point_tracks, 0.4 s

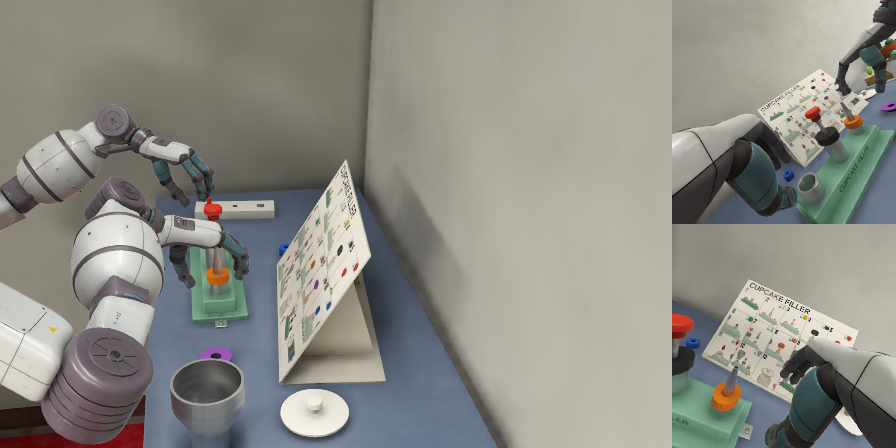R -245 100 1479, 19 77 61, 97 -24 0, 79, tips 21 8 153, 34 107 155, 9 108 155. L -343 -68 1777, 41 87 28, -86 27 43, 37, tips 21 -29 153, 34 -86 155, 9 -86 155. Base. Camera 914, 3 -89 -45
0: (194.2, 226.9, 1.406)
1: (188.6, 278.8, 1.479)
2: (236.5, 267.0, 1.479)
3: (0.021, 0.008, 0.153)
4: (0.034, 0.107, 0.155)
5: (0.009, 0.108, 0.155)
10: (168.3, 150.0, 1.743)
11: (183.0, 198.0, 1.789)
12: (201.3, 191.3, 1.764)
13: (0.021, -0.029, 0.153)
14: (0.034, -0.086, 0.155)
15: (0.009, -0.086, 0.155)
base: (0.000, 0.000, 0.000)

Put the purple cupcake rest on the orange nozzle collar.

0: (201.5, 266.0, 1.363)
1: (186.1, 320.3, 1.423)
2: (237.5, 312.9, 1.431)
5: (0.009, 0.109, 0.155)
10: (168.4, 150.1, 1.743)
11: (183.1, 198.0, 1.790)
12: (201.4, 191.4, 1.765)
